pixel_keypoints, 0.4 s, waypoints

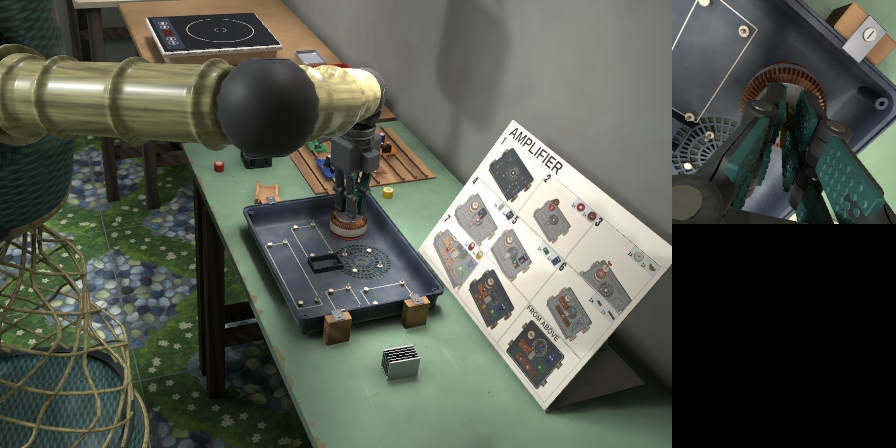R 27 -38 1424, -8 83 55, 74 -33 59, 10. Base. Camera 822, 8 -83 -55

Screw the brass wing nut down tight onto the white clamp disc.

R520386500507468505519469494 B500500500
